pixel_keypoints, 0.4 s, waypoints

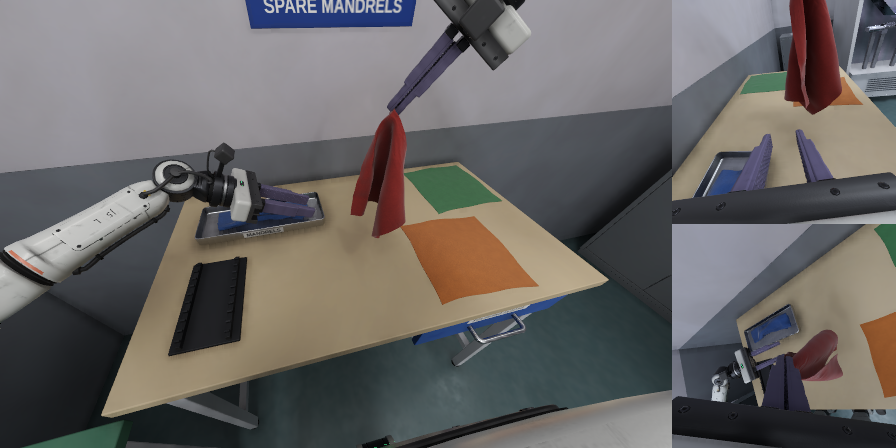R 106 -206 388, -55 46 70, 78 59 22, 2. L -73 -45 542, 82 12 55, 36 65 -67, 40. Base. Head -12 44. Camera 1326, 0 -72 -69

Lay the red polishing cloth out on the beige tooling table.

R624212501556317502563327499 L439454512489486489487466483 B500500500 E500500
